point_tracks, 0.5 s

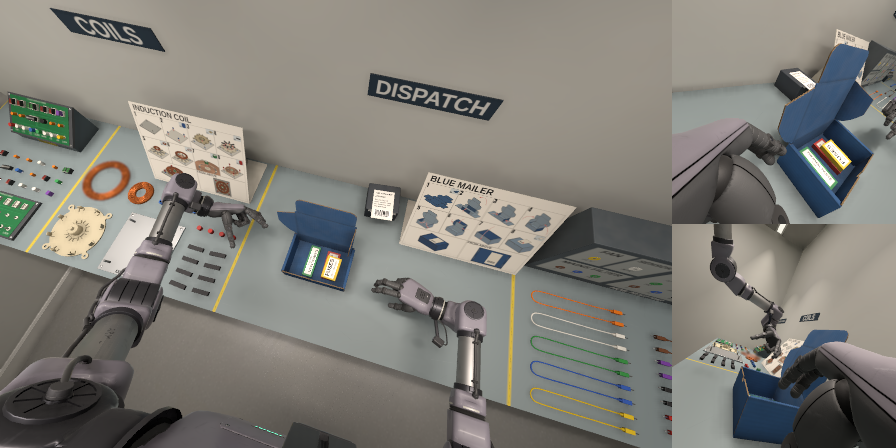R 148 224 790, -66 16 74, -59 -72 -37, 73, tips 15 3 125, 24 91 125, 5 91 125, -11 40 66, -27 38 60. L -277 33 818, 45 85 27, -69 52 -50, 96, tips 15 12 123, 26 -106 124, 5 -106 126, -11 -40 66, -27 -38 60. Base. Camera 1788, 0 -36 -93
0: (418.4, 298.1, 0.702)
1: (391.1, 304.9, 0.808)
2: (375.3, 286.4, 0.773)
3: (0.015, 0.003, 0.125)
4: (0.024, 0.091, 0.125)
5: (0.005, 0.091, 0.125)
6: (-0.011, 0.040, 0.066)
7: (-0.027, 0.038, 0.060)
10: (226.6, 200.1, 0.785)
11: (231.3, 243.5, 0.789)
12: (262.9, 223.8, 0.847)
13: (0.015, 0.012, 0.123)
14: (0.026, -0.106, 0.124)
15: (0.005, -0.106, 0.126)
16: (-0.011, -0.040, 0.066)
17: (-0.027, -0.038, 0.060)
base: (0.000, 0.000, 0.000)

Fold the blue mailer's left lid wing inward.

0: (389.2, 283.0, 0.736)
1: (371.8, 286.0, 0.855)
2: (351.3, 275.4, 0.812)
3: (0.015, 0.003, 0.124)
10: (227.3, 196.0, 0.791)
11: (232.1, 239.1, 0.794)
12: (263.4, 219.8, 0.852)
13: (0.015, 0.012, 0.124)
15: (0.005, -0.106, 0.125)
17: (-0.027, -0.038, 0.059)
